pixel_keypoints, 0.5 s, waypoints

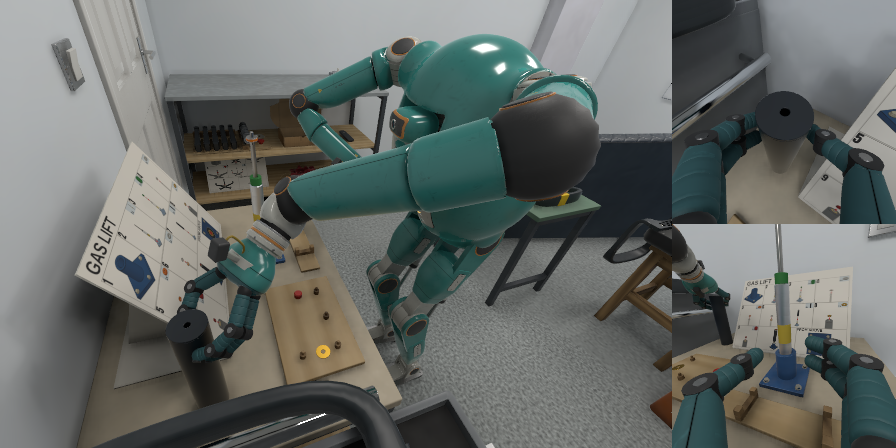R -89 -68 803, -76 33 -56, -65 -49 59, 45, tips 0 -31 145, 12 31 147, -12 31 147. L -190 152 416, -57 80 -19, -77 -43 48, 44, tips 0 31 145, 12 -31 147, -12 -31 147. Base. Camera 559, 7 -80 -60

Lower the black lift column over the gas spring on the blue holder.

R500442500474469497457451503t500500500i500500500m500500500 L414534469348631459367663476t500469488i500525493m500526493
